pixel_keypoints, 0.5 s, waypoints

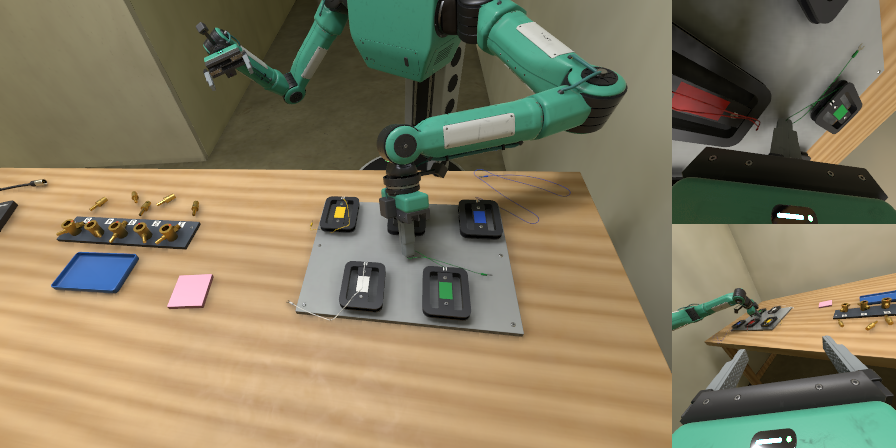R -307 -430 990, 37 76 -54, -90 43 -2, 110. L 145 51 679, 14 94 30, 27 26 -93, 0. Camera 586, -13 -66 -74

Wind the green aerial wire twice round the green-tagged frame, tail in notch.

R387250500 L565450497574538498567535496
